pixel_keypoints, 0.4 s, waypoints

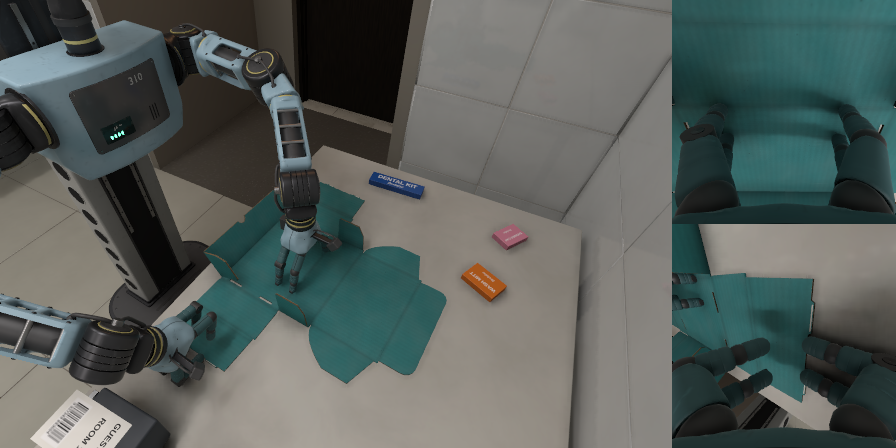R -251 221 712, 27 23 94, -44 89 -9, 27, tips 19 -20 109, 19 24 110, -19 24 110, -19 -19 109. L -74 88 841, -3 69 72, -51 61 -61, 112, tips 19 65 131, 19 -67 131, -19 -67 131, -19 65 131. Base. Camera 684, 4 -69 -72

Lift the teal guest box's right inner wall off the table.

R326670497374651497367675499t500501499i500493499m500492499r500500500 L464507509450589513480536504t499499501i500509503m500511504r500494503 B500500500
